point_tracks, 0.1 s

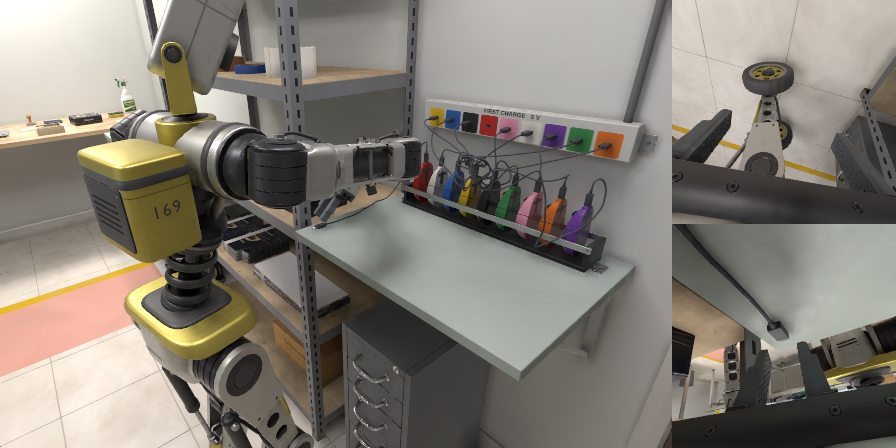R -40 -26 1100, -56 82 9, 42 38 -83, 30. L -430 376 1299, 12 99 6, 80 -13 58, 110. Base. Camera 1408, -3 -90 -43
0: (345.1, 177.2, 1.089)
1: (317.2, 210.3, 1.120)
2: (324.2, 216.8, 1.079)
10: (197.9, 302.4, 1.292)
11: (222.4, 332.7, 1.337)
12: (182.7, 344.7, 1.261)
base: (0.000, 0.000, 0.000)

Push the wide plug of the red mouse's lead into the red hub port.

0: (345.3, 181.9, 1.097)
1: (317.6, 214.7, 1.128)
2: (324.6, 221.3, 1.087)
10: (197.9, 302.4, 1.292)
11: (222.4, 332.6, 1.337)
12: (182.7, 344.6, 1.261)
